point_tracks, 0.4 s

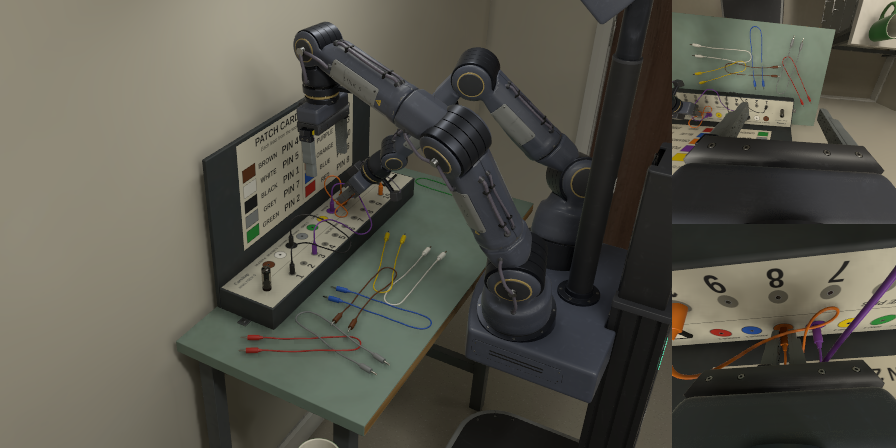R 21 -72 2041, -55 47 69, -52 46 -72, 11. L -18 -126 1467, 6 86 51, -52 46 -72, 100. Base. Camera 1110, 0 -85 -53
0: (369.0, 173.0, 1.958)
1: (345.8, 193.5, 2.052)
2: (339.9, 198.5, 2.030)
10: (321.4, 98.4, 1.406)
11: (308.8, 170.1, 1.423)
12: (341.9, 145.0, 1.510)
base: (0.000, 0.000, 0.000)

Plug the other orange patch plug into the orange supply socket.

0: (369.3, 172.1, 1.956)
1: (347.4, 191.6, 2.055)
2: (339.0, 198.6, 2.024)
10: (321.7, 98.4, 1.405)
11: (309.0, 170.2, 1.423)
12: (342.1, 145.1, 1.510)
